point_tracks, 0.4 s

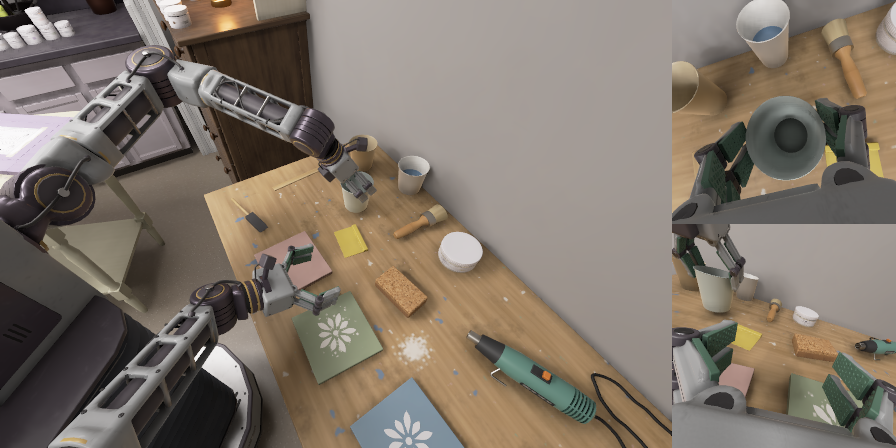R -27 106 666, 85 -21 47, 48 67 -57, 112. L 58 -110 817, 46 34 82, 49 67 -56, 86. Camera 672, -2 -63 -78
0: (270.7, 288.7, 0.609)
1: (309.8, 249.9, 0.703)
2: (337.5, 295.4, 0.628)
10: (335.9, 159.4, 0.719)
11: (367.1, 194.4, 0.787)
12: (346.4, 171.0, 0.846)

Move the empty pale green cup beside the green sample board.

0: (270.8, 288.9, 0.609)
1: (309.8, 250.0, 0.703)
2: (337.6, 295.6, 0.628)
10: (333.3, 182.7, 0.658)
11: (367.3, 218.1, 0.727)
12: (345.3, 191.6, 0.785)
